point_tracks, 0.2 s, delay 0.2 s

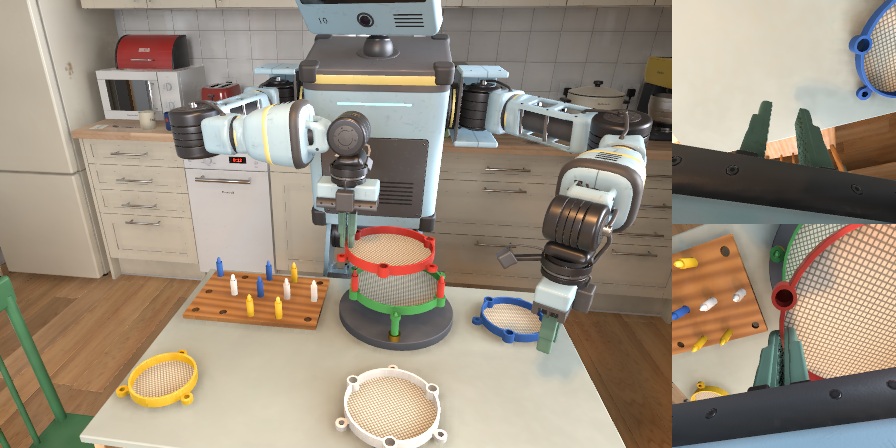R 22 32 868, -1 91 41, 98 8 -17, 3. L 345 187 728, 1 91 42, 62 -33 71, 26. Base. Camera 673, 0 -91 -41
0: (347.4, 180.3, 0.820)
1: (340.3, 238.7, 0.870)
2: (352.2, 239.8, 0.866)
10: (561.9, 274.5, 0.679)
11: (550.7, 331.0, 0.745)
12: (542.8, 345.5, 0.712)
base: (0.000, 0.000, 0.000)

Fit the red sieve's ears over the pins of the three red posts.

0: (358.1, 186.6, 0.843)
1: (351.7, 243.4, 0.893)
2: (361.7, 243.9, 0.891)
10: (561.7, 274.5, 0.679)
11: (550.5, 330.9, 0.745)
12: (542.6, 345.5, 0.712)
